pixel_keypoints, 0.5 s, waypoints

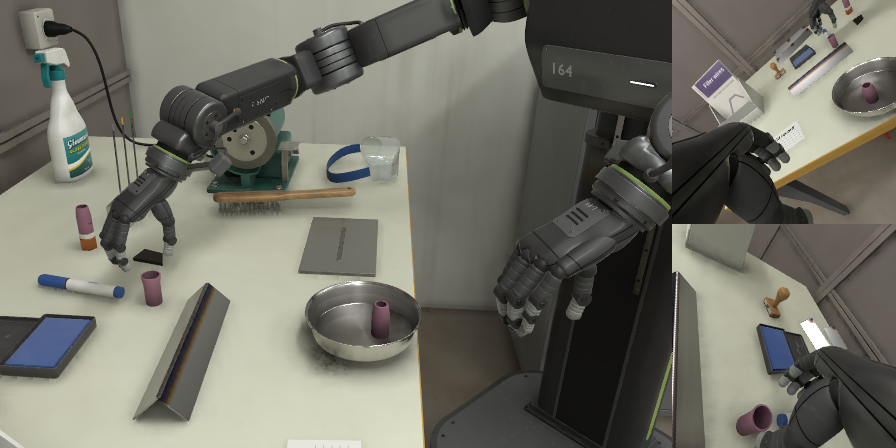R -260 43 842, -1 90 43, -77 27 -58, 49, tips 13 9 105, 18 70 106, 3 70 105, -10 71 102, -23 72 92. L 196 82 580, -1 90 43, 99 -5 13, 49, tips 13 -8 105, 18 -70 105, 3 -70 105, -10 -71 102, -23 -73 92. Camera 479, 1 -90 -43

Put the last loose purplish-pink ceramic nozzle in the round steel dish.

R299424502335534503285557500t500500500i500500500m500500500r500500500l500500500 L756462459769638464694648462t500501500i500499500r500500500l500500500
